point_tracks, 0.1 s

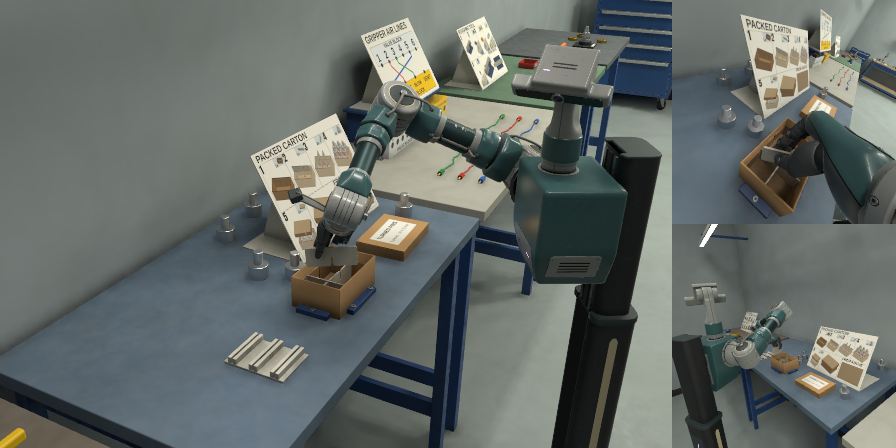R -36 59 1580, -31 77 56, 18 -53 83, 0, tips 15 39 125, 24 51 126, 6 54 125, -10 42 56, -22 42 51. Base. Camera 878, 0 -90 -43
0: (335.2, 207.2, 1.513)
1: (317.6, 252.2, 1.572)
2: (319.4, 247.1, 1.589)
3: (0.015, 0.039, 0.125)
4: (0.024, 0.051, 0.126)
5: (0.006, 0.054, 0.125)
6: (-0.010, 0.042, 0.056)
7: (-0.022, 0.042, 0.051)
base: (0.000, 0.000, 0.000)

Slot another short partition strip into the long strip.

0: (336.7, 200.7, 1.542)
1: (321.4, 244.1, 1.606)
2: (324.8, 239.3, 1.622)
3: (0.017, 0.055, 0.119)
4: (0.022, 0.044, 0.123)
5: (0.006, 0.048, 0.123)
6: (-0.011, 0.042, 0.057)
7: (-0.021, 0.042, 0.051)
